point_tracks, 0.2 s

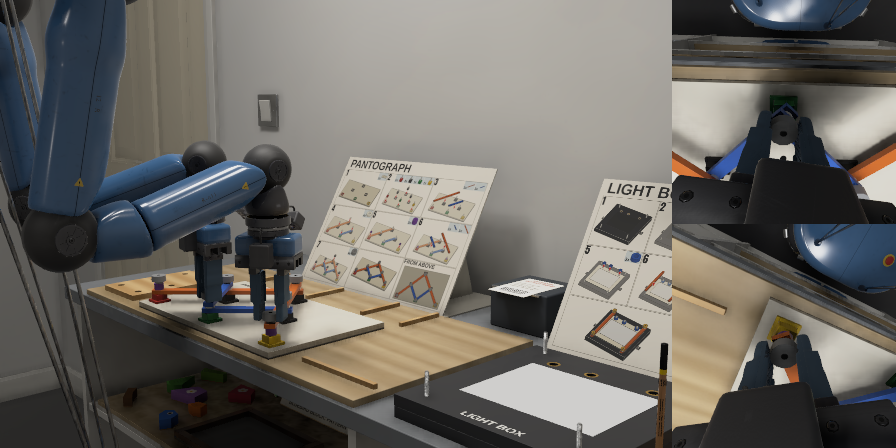R -102 137 1285, 1 99 16, -97 -3 25, 26. L -218 118 1421, 1 99 17, -52 -14 84, 25. Base. Camera 1248, -1 -99 -16
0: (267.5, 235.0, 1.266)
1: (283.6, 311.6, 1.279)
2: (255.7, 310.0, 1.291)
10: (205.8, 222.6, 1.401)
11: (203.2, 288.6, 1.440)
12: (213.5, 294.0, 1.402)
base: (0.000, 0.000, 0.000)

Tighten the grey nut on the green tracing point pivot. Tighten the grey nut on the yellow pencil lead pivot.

0: (267.7, 235.7, 1.266)
1: (282.5, 314.5, 1.267)
2: (257.3, 308.7, 1.303)
10: (206.4, 222.6, 1.402)
11: (209.8, 287.6, 1.448)
12: (208.0, 295.3, 1.394)
